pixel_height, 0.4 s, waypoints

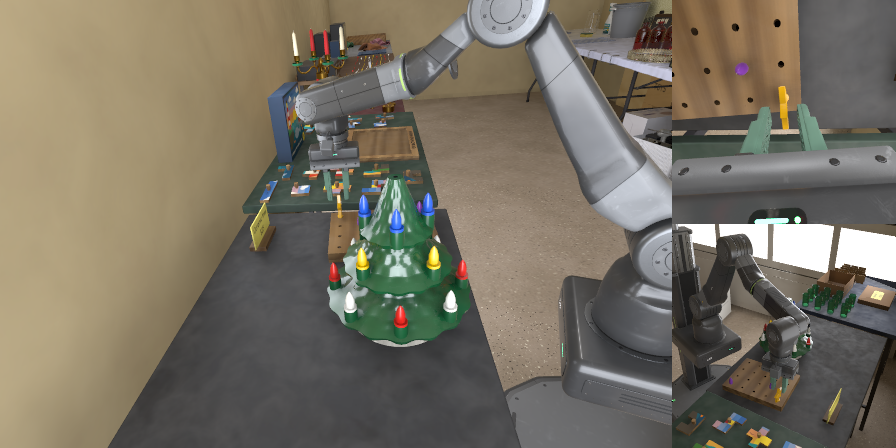R -30 391 817, 0 100 0, -100 0 3, 28. Base. Camera 478, -5 50 86, 100 9 0

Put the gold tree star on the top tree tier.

R338204058500500500500 B500500500
